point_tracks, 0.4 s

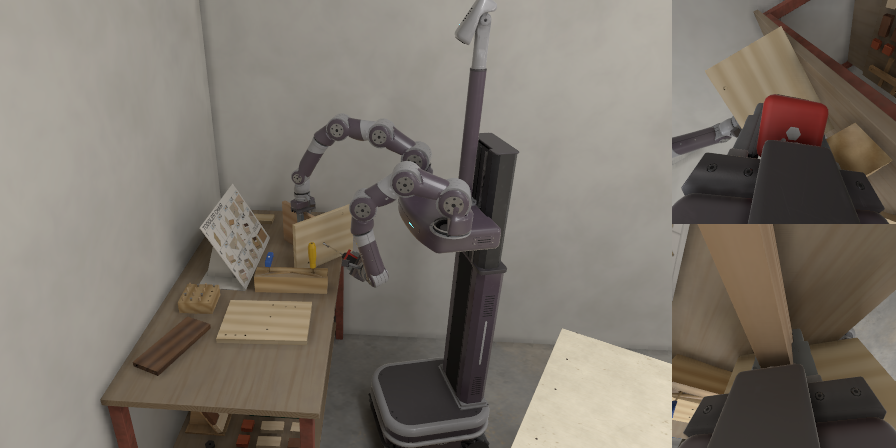R -133 8 2243, 4 91 41, 76 -29 57, 22. L 64 140 2034, -36 -19 92, -49 87 -1, 46. Base. Camera 1908, 0 -89 -45
0: (301.6, 198.4, 2.195)
1: (299.5, 226.3, 2.231)
2: (307.5, 223.3, 2.255)
10: (364.2, 267.6, 1.924)
11: (347.4, 266.9, 2.033)
12: (355.7, 251.9, 2.034)
base: (0.000, 0.000, 0.000)

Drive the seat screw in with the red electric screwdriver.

0: (301.6, 197.8, 2.193)
1: (301.8, 224.9, 2.236)
2: (305.6, 223.5, 2.248)
10: (363.9, 267.9, 1.925)
11: (347.7, 266.0, 2.035)
12: (354.7, 253.3, 2.035)
